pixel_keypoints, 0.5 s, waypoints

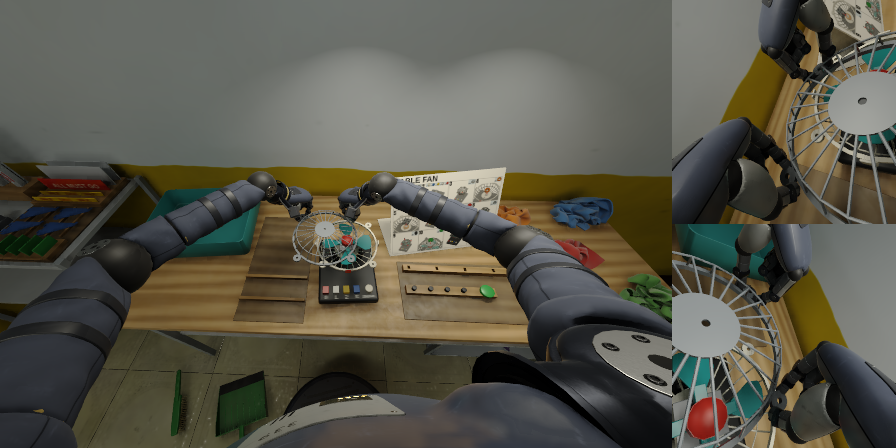R 46 -26 760, 6 59 81, -71 -55 45, 7, tips 14 31 124, 16 60 125, 6 45 63, -10 43 56, -22 42 51. L -113 -27 758, -6 59 81, -71 54 -45, 6, tips 15 -31 124, 17 -60 125, 6 -45 63, -10 -43 56, -22 -42 51. Camera 751, 0 -64 -77

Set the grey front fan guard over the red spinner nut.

R534457542533493540531490534t505528489i504474488m500500500r500500500l500500500 L488456540485494538489489532t506473489i503527488m500500500r500500500l500500500
